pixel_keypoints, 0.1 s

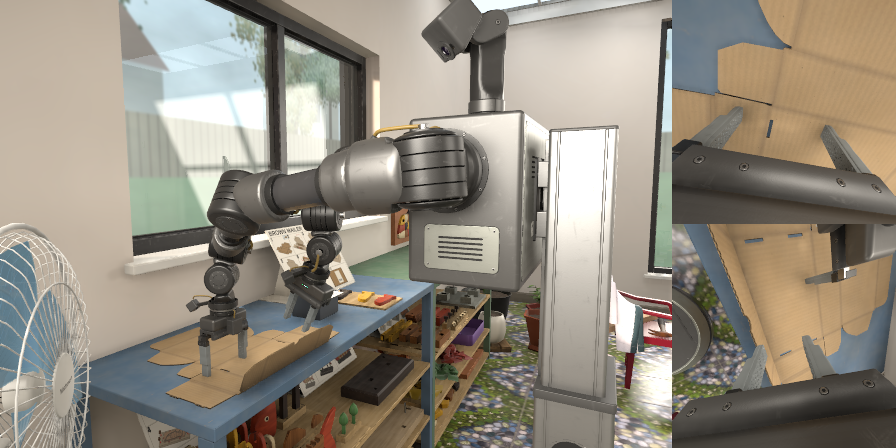R -97 240 1122, -34 89 30, -78 -45 44, 50. L -267 332 1081, 1 99 10, 51 -9 86, 109. Base. Camera 447, -1 -100 -10

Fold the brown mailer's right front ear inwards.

R477577508477657490451625517 L388639501408697503368727498 B500500500
